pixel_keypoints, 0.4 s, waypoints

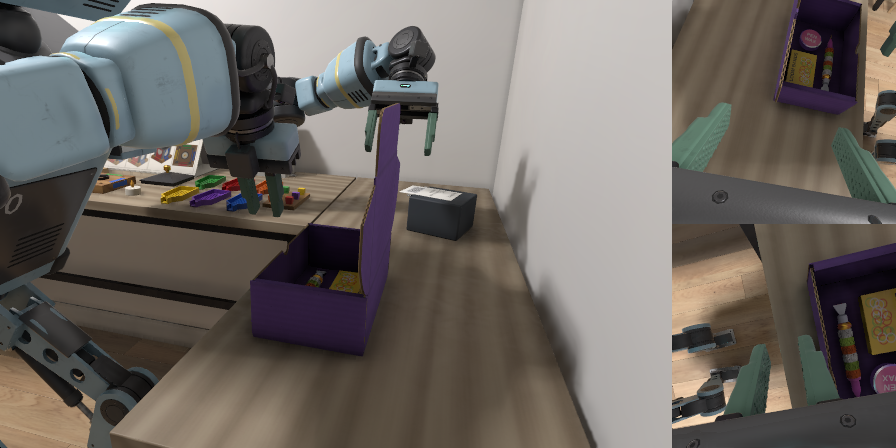R -101 -27 601, 6 76 65, 97 11 -21, 26. L 105 -133 710, -18 90 -39, -97 -10 22, 88. Base. Camera 1096, 4 -95 -32

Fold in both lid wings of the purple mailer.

R415360497415470497445475497 L570300498530379498594386498 B503499500
